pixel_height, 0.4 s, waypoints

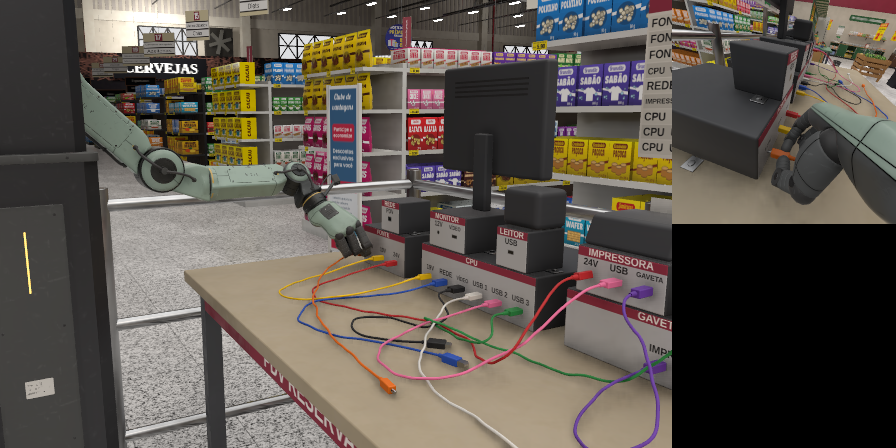R 60 357 1506, 42 89 16, 45 -5 -89, 0, tips 24 42 128, 26 68 131, 8 55 75, -14 52 67. Base. Camera 382, 0 18 98, 100 1 0

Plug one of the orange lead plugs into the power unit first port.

R362256025500509498500t503519489i503480487m500500500r500500500 B500500500
